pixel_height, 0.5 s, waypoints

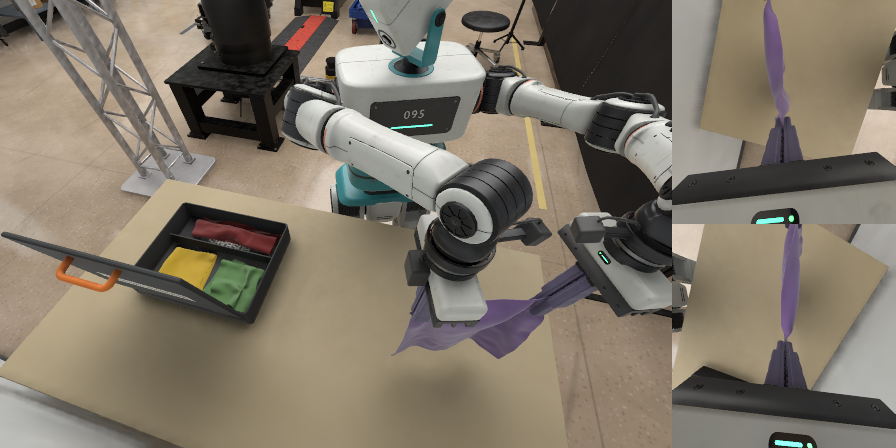R 124 460 178, 0 100 0, 1 0 -100, 2. L 326 483 195, -17 98 -2, -13 0 99, 2. Base. Camera 780, -2 79 61, 100 2 0

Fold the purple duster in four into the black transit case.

R419323306500490500501 L545310304501502481498 B500500500
